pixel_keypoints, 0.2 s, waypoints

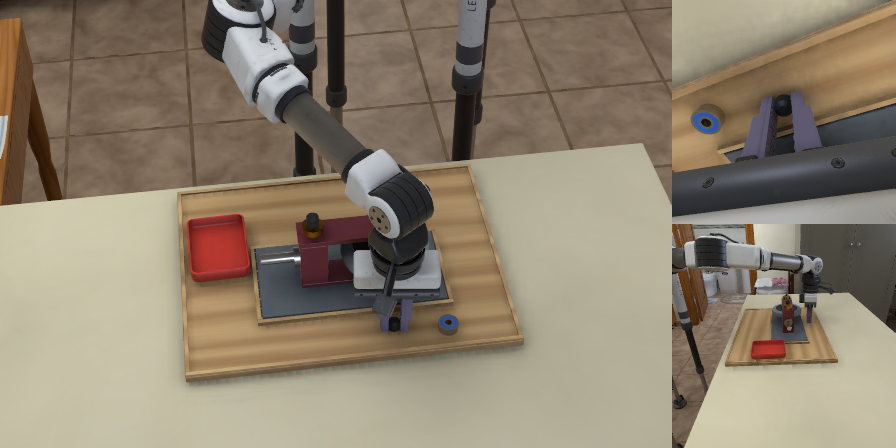R 80 132 1530, 1 69 72, -100 0 1, 16. Base. Camera 1227, -1 -69 -73

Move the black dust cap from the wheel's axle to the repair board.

R560556500576642500537643500 B499500500
